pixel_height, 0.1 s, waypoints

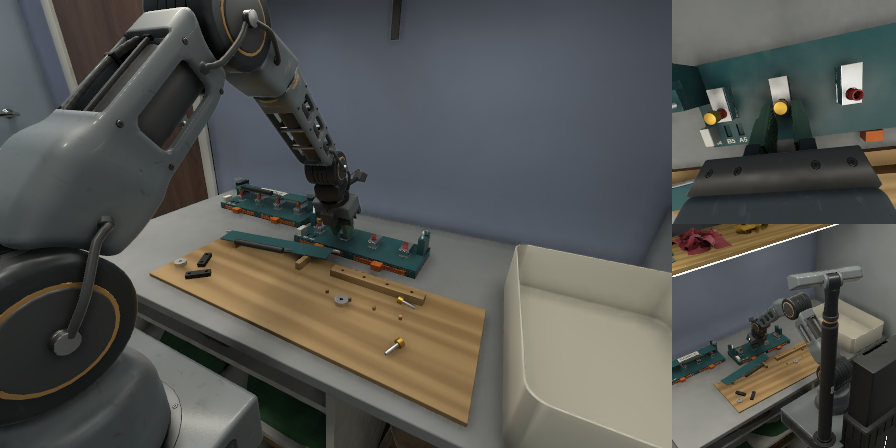R 21 322 687, 21 91 36, 86 0 -51, 21. Base. Camera 377, 0 41 91, 100 -1 0

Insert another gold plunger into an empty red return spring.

R342221076499500501500 B500500500
